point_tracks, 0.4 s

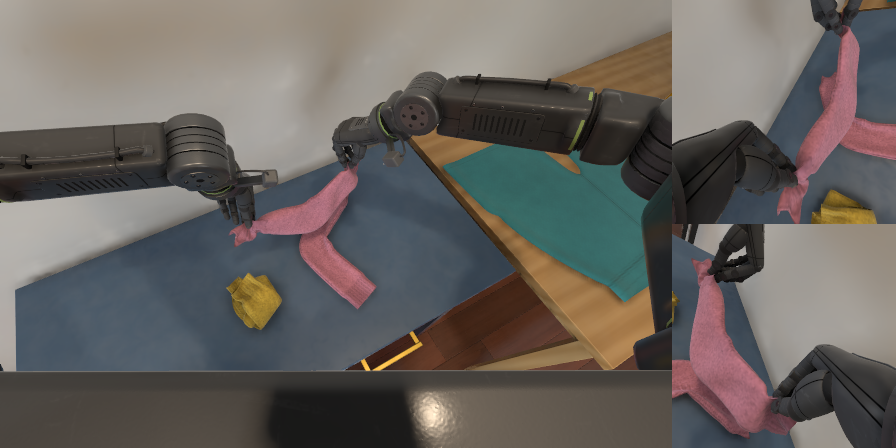R 21 -120 619, -6 47 88, -91 -40 14, 0, tips 10 32 105, 14 42 105, 4 43 106, -11 38 102, -23 40 92. L -153 -9 555, 4 77 63, 10 63 -77, 0, tips 12 -33 106, 17 -43 106, 4 -41 106, -11 -39 102, -23 -40 92. Base. Head 0 60. Camera 777, 0 -50 -87
0: (352.7, 115.1, 0.514)
1: (350.4, 164.0, 0.618)
2: (341.1, 160.3, 0.621)
3: (0.010, 0.032, 0.105)
4: (0.014, 0.042, 0.105)
5: (0.004, 0.043, 0.106)
6: (-0.011, 0.038, 0.102)
7: (-0.023, 0.040, 0.092)
10: (231.7, 156.3, 0.479)
11: (247.6, 221.6, 0.547)
12: (248.8, 214.6, 0.563)
13: (0.012, -0.033, 0.106)
14: (0.017, -0.043, 0.106)
15: (0.004, -0.041, 0.106)
16: (-0.011, -0.039, 0.102)
17: (-0.023, -0.040, 0.092)
base: (0.000, 0.000, 0.000)
head: (-0.002, 1.049)

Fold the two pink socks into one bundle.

0: (359.8, 129.2, 0.498)
1: (359.5, 180.4, 0.597)
2: (351.4, 174.9, 0.604)
3: (0.015, 0.053, 0.096)
4: (0.016, 0.030, 0.100)
5: (0.004, 0.036, 0.103)
6: (-0.011, 0.039, 0.102)
10: (239.5, 145.3, 0.489)
11: (243.0, 208.9, 0.560)
12: (247.4, 202.3, 0.575)
13: (0.015, -0.057, 0.096)
14: (0.016, -0.031, 0.101)
15: (0.004, -0.034, 0.103)
